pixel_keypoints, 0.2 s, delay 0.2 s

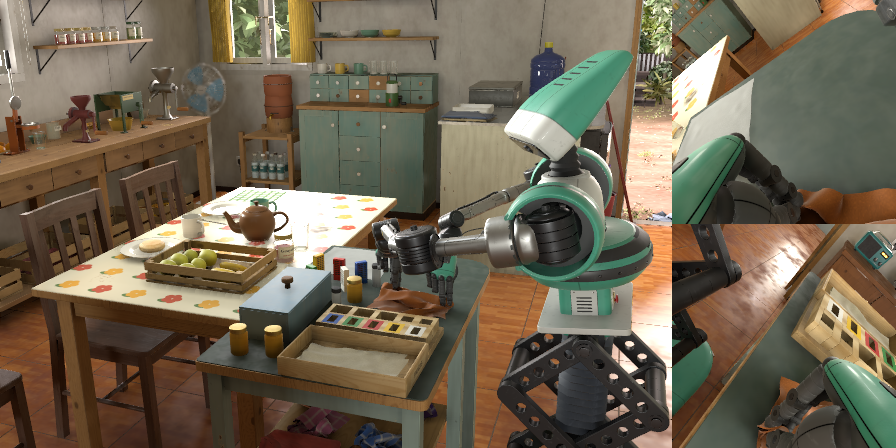R 303 209 1918, 1 95 30, -34 29 -90, 0, tips 16 37 125, 24 48 125, 7 49 126, -10 43 56, -22 42 51. L 170 170 2021, 3 96 29, -16 29 -94, 0, tips 15 -40 124, 24 -47 125, 6 -49 126, -10 -43 56, -22 -42 51. Base. Camera 1594, -2 -96 -29

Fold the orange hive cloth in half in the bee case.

R610554501610613501608617501t505538481i494483491m497481488r500500500l500500500 L557528500t505464480i494516492m497519488r500501500l500500500 B500500500
